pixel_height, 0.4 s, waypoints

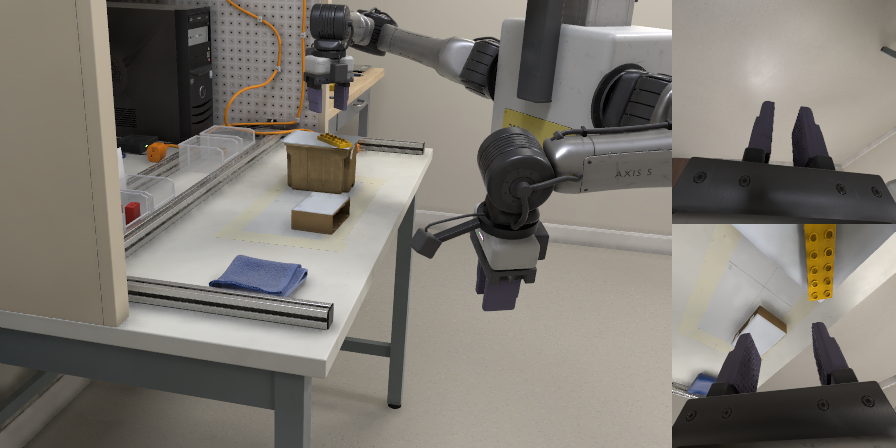R -8 305 1579, 0 100 0, 83 0 56, 54. L 207 382 817, 3 97 25, -10 -24 97, 22. Base. Camera 521, 1 34 94, 100 -3 0

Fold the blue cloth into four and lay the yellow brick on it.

R336125155499502499500 L494291139 B500500500
